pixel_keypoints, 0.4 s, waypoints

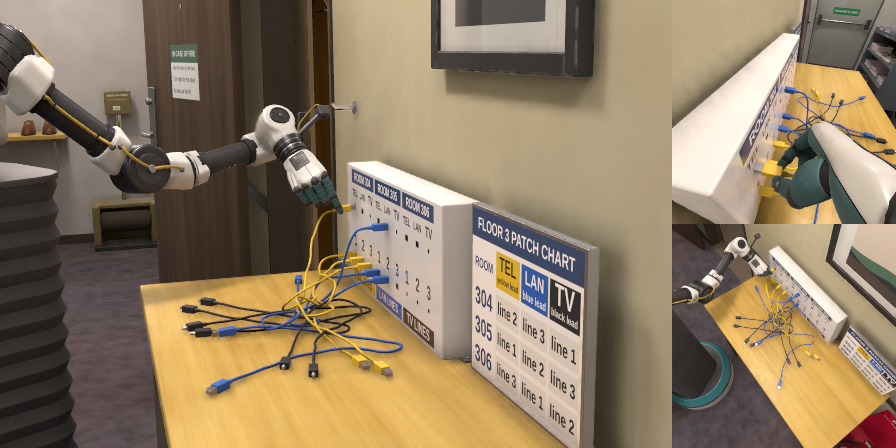R 2 -35 1896, 53 81 25, 15 21 -97, 1, tips 15 36 124, 16 59 125, 7 45 63, -10 43 56, -22 42 51. Base. Camera 496, -2 -98 -19

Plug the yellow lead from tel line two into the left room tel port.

R472398503503470501504472504t506529487i505469484r500500500l501499501 B500500500
